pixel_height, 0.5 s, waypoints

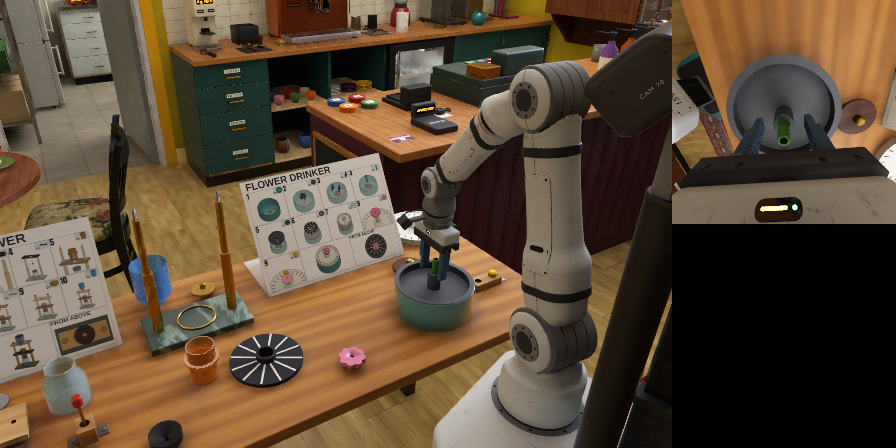R 221 699 1065, 0 100 0, -47 0 88, 57. Base. Camera 818, -1 48 88, 100 1 0

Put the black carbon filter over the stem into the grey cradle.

R396269146500499500510 B500500500
